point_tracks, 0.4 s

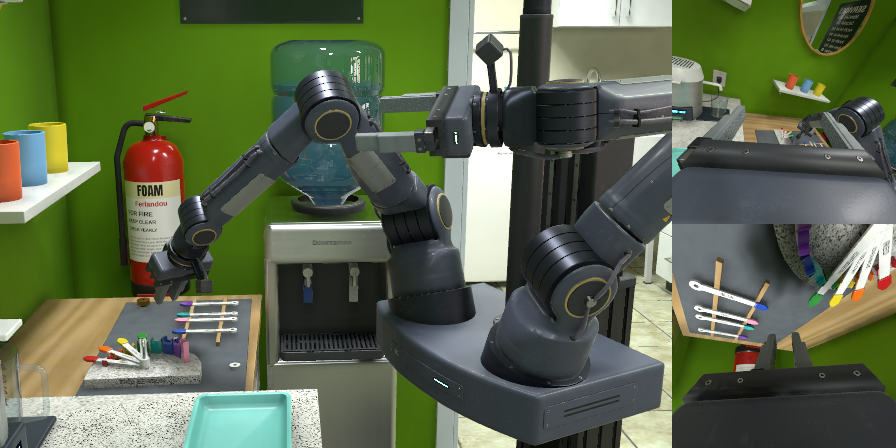R -329 138 1474, -41 64 65, -76 15 -63, 22. L 53 -127 949, -94 -1 34, 29 -50 82, 110. Base. Camera 600, 0 -97 -24
0: (182.8, 256.0, 1.396)
1: (175.2, 291.8, 1.487)
2: (155.8, 296.4, 1.461)
10: (474.2, 117.7, 0.909)
11: (390.1, 102.3, 1.002)
12: (364.1, 142.8, 0.896)
base: (0.000, 0.000, 0.000)

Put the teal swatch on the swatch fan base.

0: (205.5, 247.2, 1.463)
1: (186.2, 284.6, 1.540)
2: (171.9, 290.3, 1.505)
10: (473.9, 117.6, 0.909)
11: (389.8, 102.3, 1.002)
12: (363.9, 142.7, 0.896)
